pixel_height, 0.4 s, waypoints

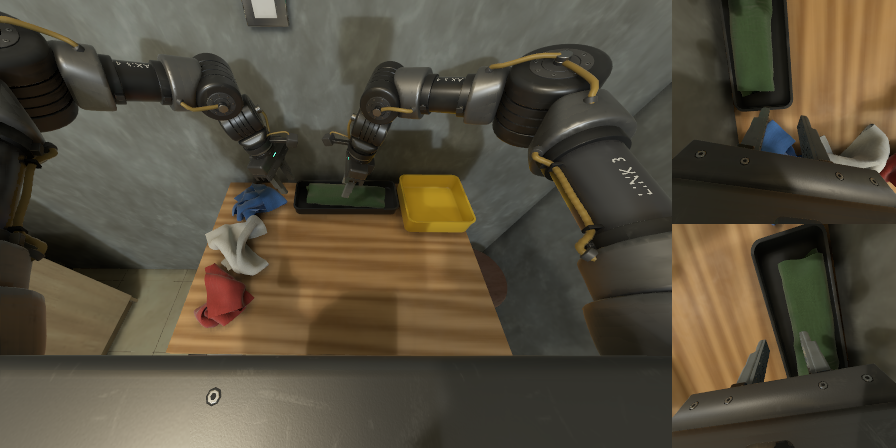R 30 486 473, -23 97 6, 4 -5 100, 44. L -141 467 468, 29 96 5, -30 14 -95, 40. Base. Head 0 55. Camera 603, 0 82 57, 100 0 0

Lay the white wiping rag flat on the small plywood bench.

R323200120494509515500 L233191154511548482500 B500500500
